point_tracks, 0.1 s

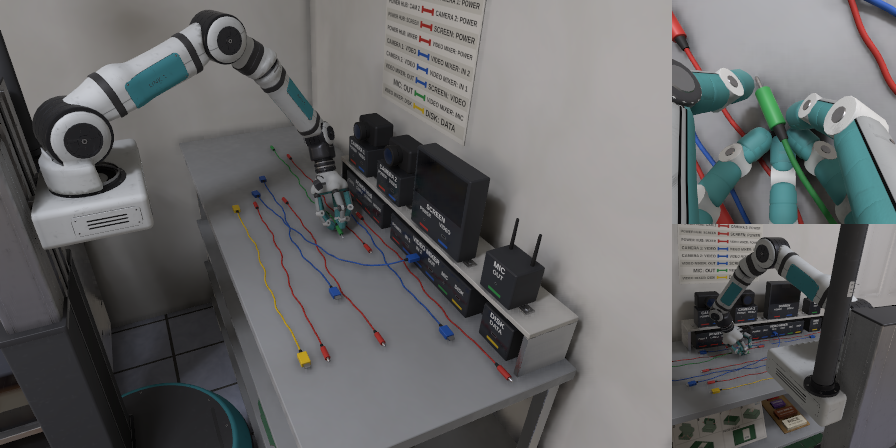R 0 -1 1381, 19 98 8, -34 -1 94, 25, tips 0 -44 147, 16 -5 147, 6 7 147, -6 7 147, -16 -5 147. Base. Camera 755, 0 -85 -53
0: (327.0, 181.1, 1.371)
1: (337.9, 222.8, 1.359)
2: (332.5, 222.7, 1.402)
3: (0.000, -0.044, 0.147)
4: (0.016, -0.005, 0.147)
5: (0.006, 0.007, 0.147)
6: (-0.006, 0.007, 0.147)
7: (-0.016, -0.005, 0.147)
base: (0.000, 0.000, 0.000)

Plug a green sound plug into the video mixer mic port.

0: (324.7, 181.8, 1.390)
1: (337.3, 221.3, 1.361)
2: (332.6, 223.5, 1.403)
4: (0.015, -0.005, 0.147)
5: (0.004, 0.006, 0.147)
6: (-0.004, 0.006, 0.147)
7: (-0.015, -0.005, 0.147)
